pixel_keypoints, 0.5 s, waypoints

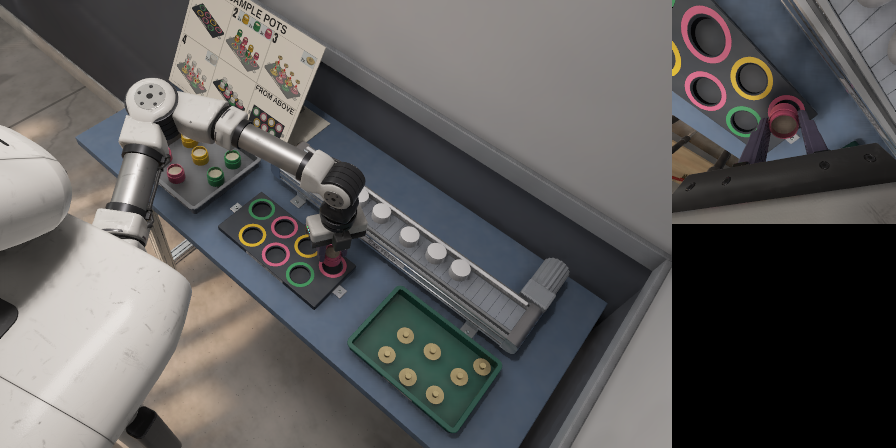R -8 59 1105, -8 57 82, 95 -22 25, 38. Base. Camera 1004, 8 -57 -82

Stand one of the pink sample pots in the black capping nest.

R500497507491547511500543502
